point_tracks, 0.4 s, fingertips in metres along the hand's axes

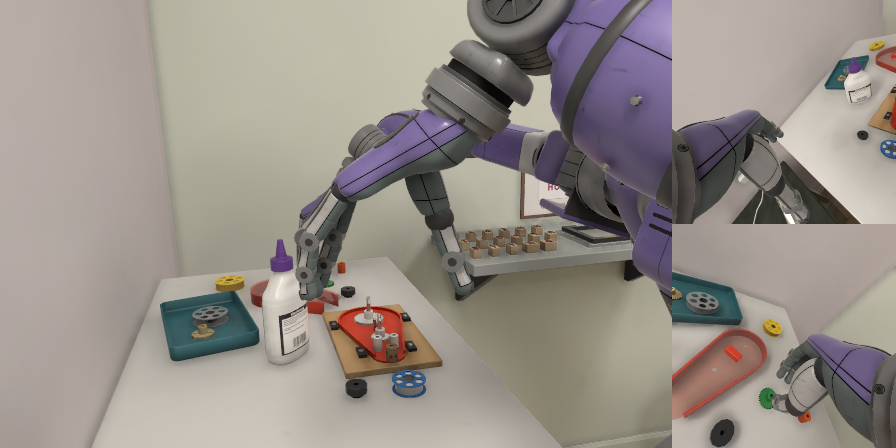R -25 59 1052, 5 97 23, -90 -6 44, 25, tips 15 27 124, 23 67 125, 6 67 125, -10 41 66. L 42 45 459, 5 97 23, 98 0 -21, 96, tips 15 12 123, 21 -106 124, 4 -106 125, -13 -107 122. Base. Camera 1261, -5 -97 -23
0: (318.2, 191.2, 1.025)
1: (332.4, 255.4, 1.043)
2: (311.3, 253.4, 1.062)
3 thumb: (0.015, 0.027, 0.124)
4 index: (0.023, 0.067, 0.125)
5 middle: (0.006, 0.067, 0.125)
6 ring: (-0.010, 0.041, 0.066)
10: (382.0, 128.9, 0.431)
11: (459.8, 278.9, 0.447)
12: (317.7, 276.6, 0.471)
13 thumb: (0.015, 0.012, 0.123)
14 index: (0.021, -0.106, 0.124)
15 middle: (0.004, -0.106, 0.125)
16 ring: (-0.013, -0.107, 0.122)
base: (0.000, 0.000, 0.000)

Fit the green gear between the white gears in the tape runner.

0: (319.2, 190.6, 1.026)
1: (333.6, 254.7, 1.044)
2: (312.4, 252.7, 1.064)
3 thumb: (0.015, 0.026, 0.125)
10: (381.7, 128.9, 0.430)
11: (459.6, 279.0, 0.446)
12: (317.3, 276.7, 0.470)
